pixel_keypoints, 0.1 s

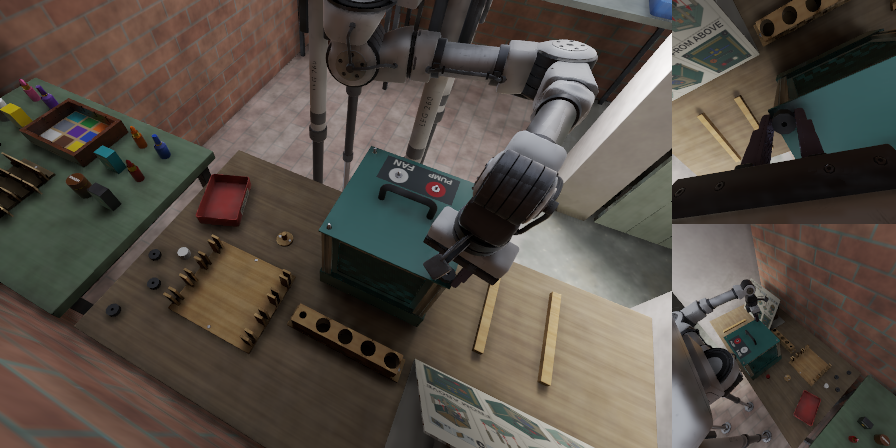R 185 81 542, -3 54 84, -79 -53 31, 27. Base. Camera 748, 3 -54 -84

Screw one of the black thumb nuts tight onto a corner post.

R638517503615586499604558506 B500500500
